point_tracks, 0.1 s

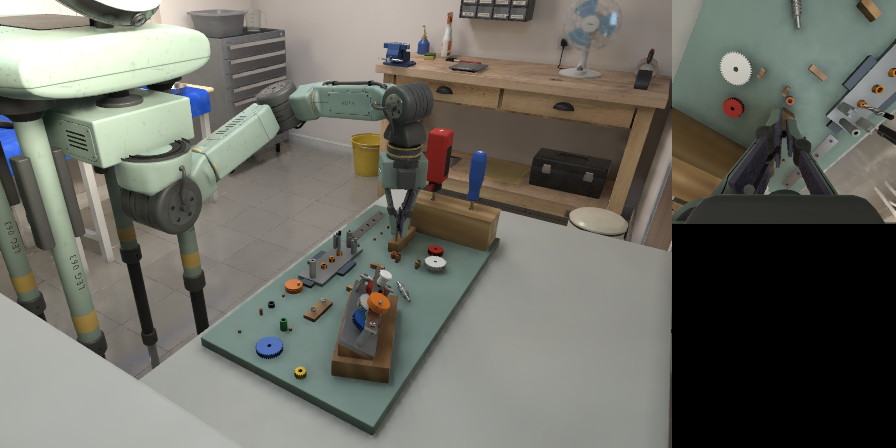R 124 3 963, -1 88 47, -100 3 -7, 5. Base. Camera 1384, 1 -88 -47
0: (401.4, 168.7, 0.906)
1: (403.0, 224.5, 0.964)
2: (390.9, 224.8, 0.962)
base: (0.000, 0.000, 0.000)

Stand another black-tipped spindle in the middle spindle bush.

0: (401.7, 164.7, 0.903)
1: (402.2, 221.0, 0.960)
2: (392.3, 221.2, 0.959)
